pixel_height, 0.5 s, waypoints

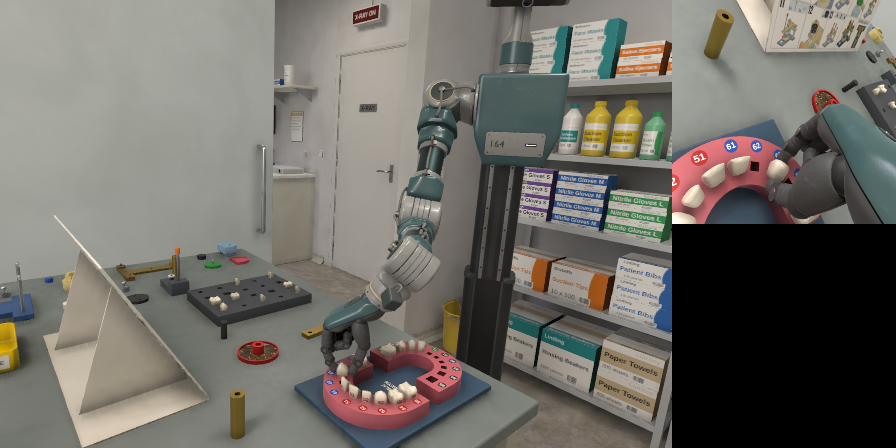R 30 403 685, 1 100 -1, -97 1 25, 9, tips 15 31 124, 15 64 126, 6 45 63, -10 43 56, -22 42 51. Base. Camera 459, 1 21 98, 100 -4 0

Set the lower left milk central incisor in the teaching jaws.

R338344091500496500508t500495500i500504500m500499504r500498506l501498505 B500500500
